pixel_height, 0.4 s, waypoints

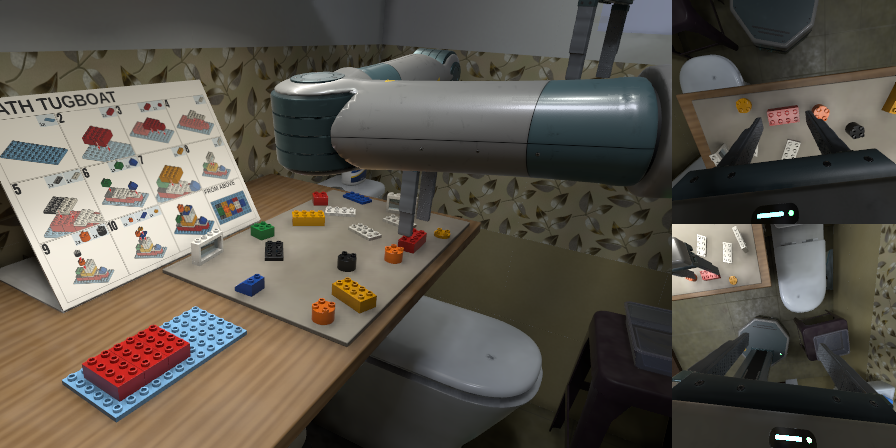R 471 63 956, 0 100 0, 73 0 68, 128. L 160 327 839, 0 100 0, -49 0 -87, 79. Camera 385, 2 38 93, 100 -5 0

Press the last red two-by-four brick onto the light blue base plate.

R589071322500500500500 L414223052500500500500
